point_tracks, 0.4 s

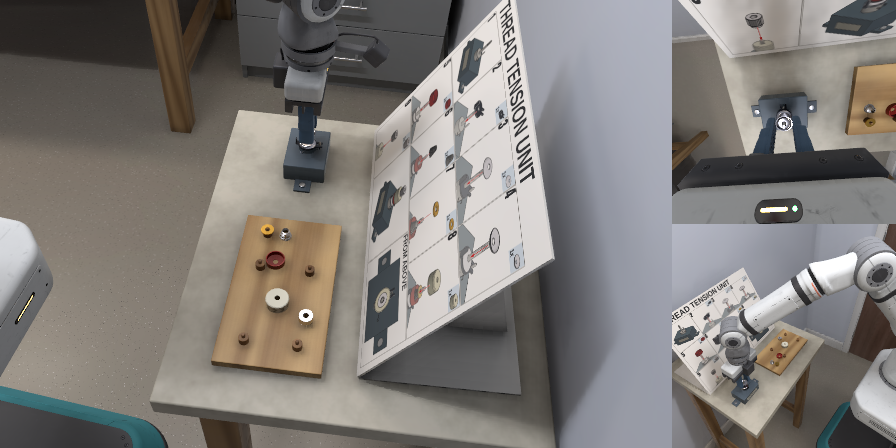R -40 -137 944, -4 63 78, -11 77 -63, 23. Camera 718, 5 -63 -78
0: (308.0, 56.8, 0.850)
1: (309.1, 116.2, 0.957)
2: (305.0, 136.8, 0.930)

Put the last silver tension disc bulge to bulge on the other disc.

0: (308.2, 62.0, 0.857)
1: (308.2, 125.8, 0.957)
2: (306.3, 135.4, 0.944)
